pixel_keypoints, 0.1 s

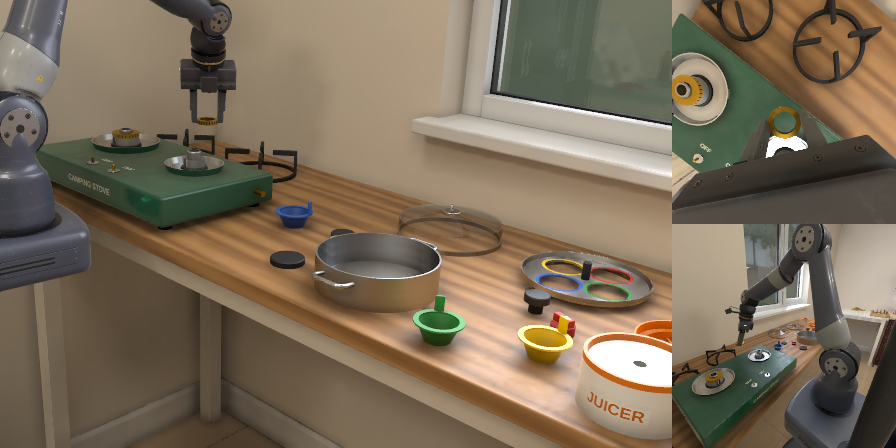R -273 -229 1654, -11 80 59, 98 -2 21, 44. Base. Camera 1350, 5 -94 -33

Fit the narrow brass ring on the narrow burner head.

R363268470351347473376349469
